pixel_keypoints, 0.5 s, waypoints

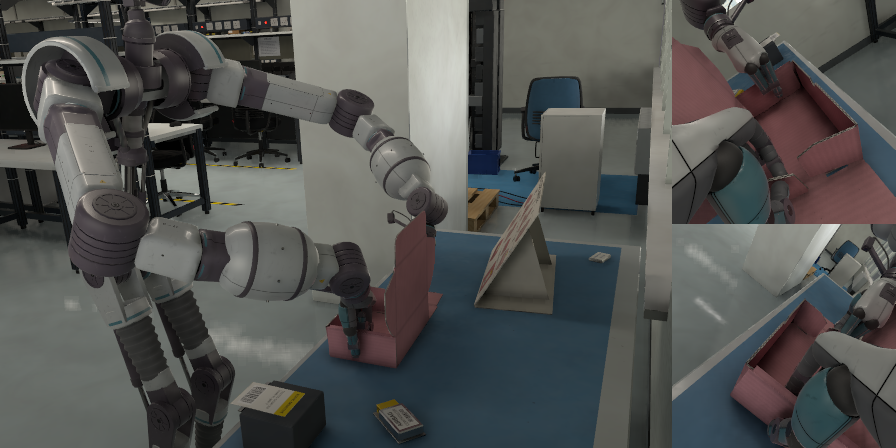R 51 269 1386, 7 96 27, 31 -28 91, 5, tips 23 36 153, 25 67 152, 9 56 73. L 182 199 1566, 6 95 31, 38 -31 87, 0, tips 24 -47 131, 28 -65 134, 9 -56 79. Base. Camera 714, -6 -95 -30

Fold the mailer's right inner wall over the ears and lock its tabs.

R522601513520681501522678497t501530490i503482492m500500505 L570557503572621503570626503t503483492i504516491m500501501 B500500500
